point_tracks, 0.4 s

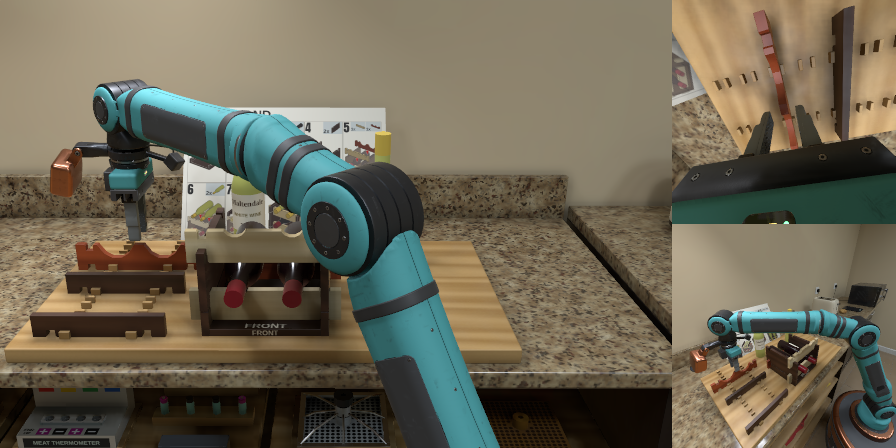R -357 10 1256, 0 93 36, 0 36 -93, 32. Camera 1450, 0 -93 -36
0: (129.9, 164.4, 1.213)
1: (140.7, 223.4, 1.281)
2: (133.0, 234.0, 1.232)

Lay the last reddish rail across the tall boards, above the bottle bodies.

0: (132.2, 187.9, 1.228)
1: (142.9, 245.1, 1.296)
2: (135.2, 256.4, 1.247)
